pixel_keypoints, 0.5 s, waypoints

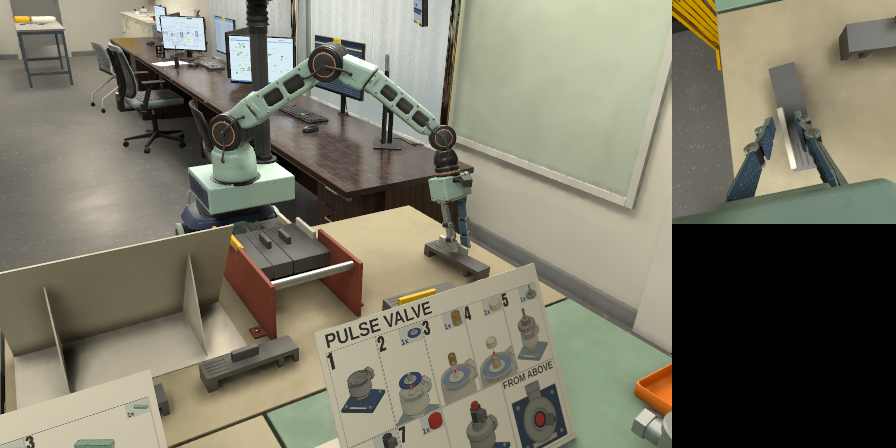R 328 49 1439, 19 97 15, -80 24 -54, 34. Base. Camera 1557, 2 -91 -42

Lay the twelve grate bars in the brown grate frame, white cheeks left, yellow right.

R614461500624525494618528506 B500500500
